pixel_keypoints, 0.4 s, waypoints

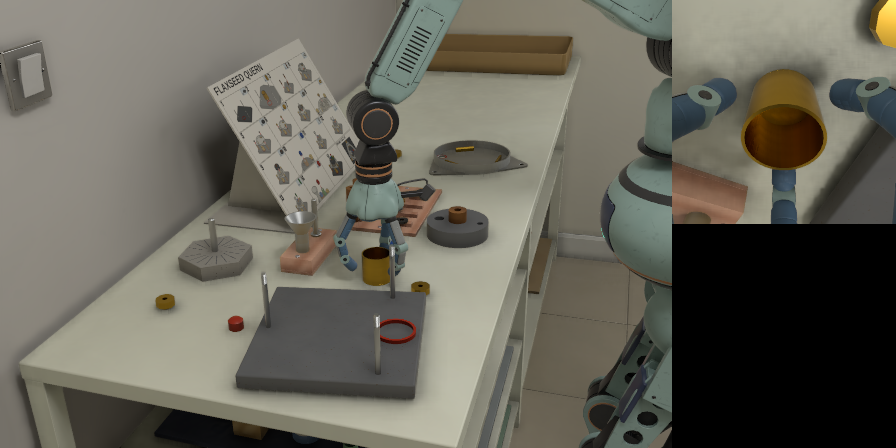R 69 61 1333, 5 91 41, -36 40 -84, 66, tips 0 -42 147, 35 20 146, -35 20 146. Base. Camera 647, -5 -91 -41

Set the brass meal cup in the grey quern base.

R537455500544543489535562512t500520496i480488495m520488495
